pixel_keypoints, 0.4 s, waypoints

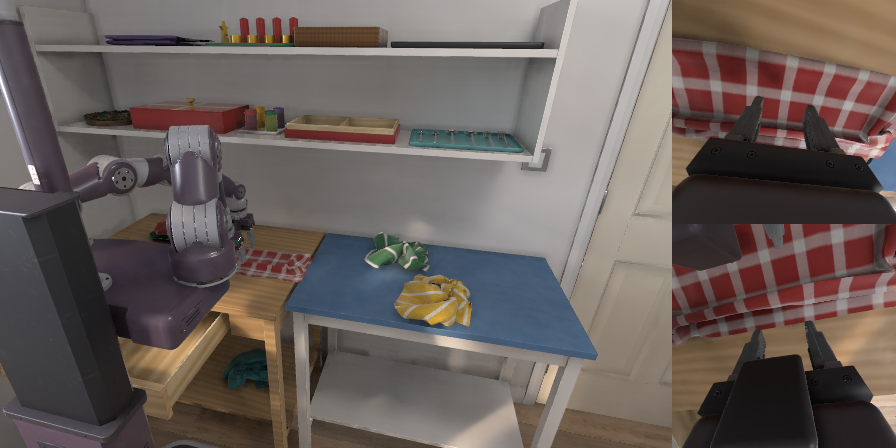R -362 119 1310, 4 70 71, 97 13 -19, 58. L -356 73 1428, 3 86 50, 98 9 -20, 57. Base. Camera 1537, 1 -91 -42

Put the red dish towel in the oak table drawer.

R389514499388546499408551499 L403486499417528499398525499 B540513500
